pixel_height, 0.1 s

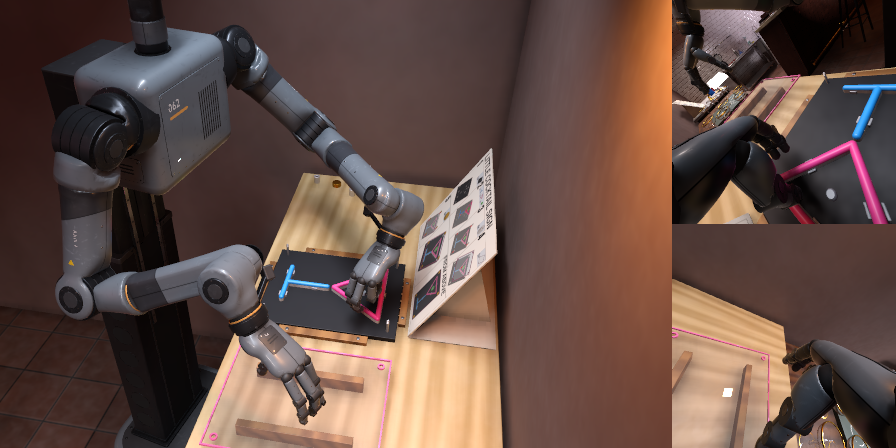R -70 836 677, 1 100 1, 80 0 -60, 96, tips 17 -13 122, 29 106 123, 6 107 125, -18 107 121. L 77 950 1023, -1 100 0, 60 0 80, 49, tips 17 -14 124, 27 -80 125, 6 -80 124, -13 -40 67. Base. Camera 1006, 1 59 81, 100 -1 0

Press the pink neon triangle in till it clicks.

R288385170t500500500i500500500m500500500r500500500 L363294056500481500531t500518500i502483500m500482500r500500499 B500500500
